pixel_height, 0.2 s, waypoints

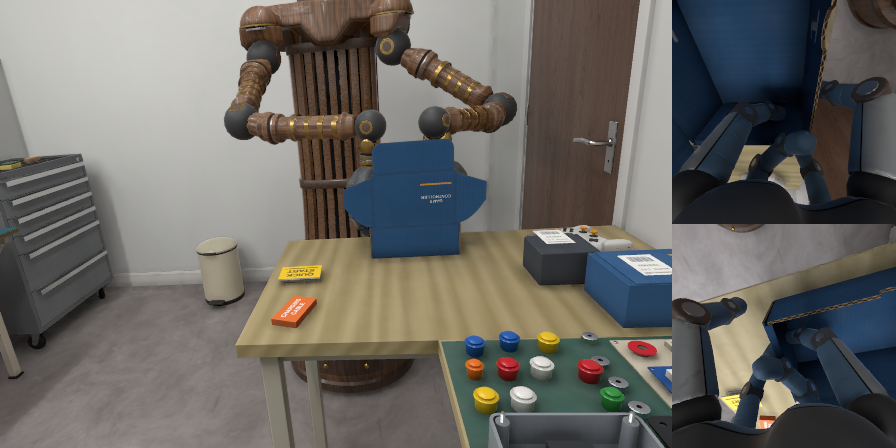R 70 387 1137, -4 100 0, 43 2 -90, 35, tips 0 -80 179, 17 0 180, -1 -25 115, -14 -5 179. L 291 389 1145, 14 99 -3, -63 12 77, 20, tips 0 66 178, 14 4 177, 1 27 114, -10 -6 177. Base. Camera 440, -2 31 95, 100 8 0

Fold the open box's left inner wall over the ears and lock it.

R371230052500508501501t500500500i499500499m502501502r498504500 L450223052502513502504t500499499i489495494m500496510r513509492
